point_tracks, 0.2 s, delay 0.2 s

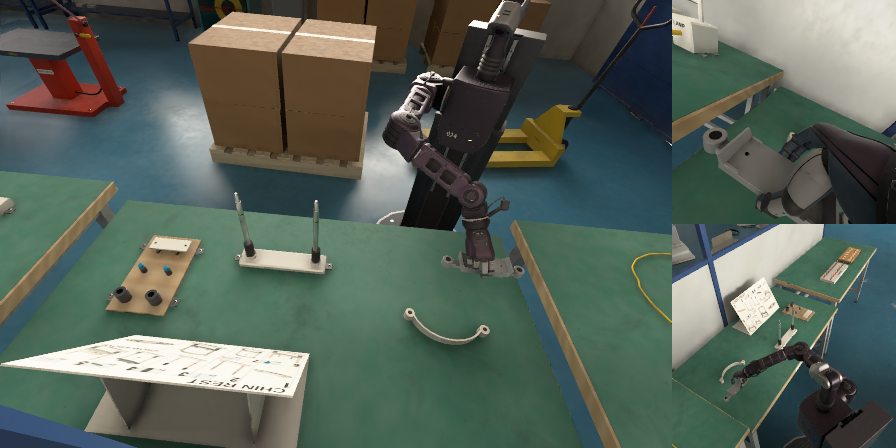R 400 113 811, 28 67 68, -9 73 -68, 45, tips 16 6 105, 18 64 106, 3 63 105, -8 34 55, -18 32 50. Base. Camera 741, 6 -68 -73
0: (485.6, 236.1, 0.729)
1: (480.0, 255.1, 0.833)
2: (486.0, 274.7, 0.789)
3: (0.016, 0.006, 0.105)
4: (0.018, 0.064, 0.106)
5: (0.003, 0.063, 0.105)
6: (-0.008, 0.034, 0.055)
7: (-0.018, 0.032, 0.050)
base: (0.000, 0.000, 0.000)

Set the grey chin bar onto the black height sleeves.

0: (477.2, 201.4, 0.676)
1: (474.0, 229.4, 0.772)
2: (477.3, 244.3, 0.738)
3: (0.016, 0.024, 0.103)
4: (0.018, 0.054, 0.104)
5: (0.003, 0.055, 0.103)
6: (-0.008, 0.034, 0.054)
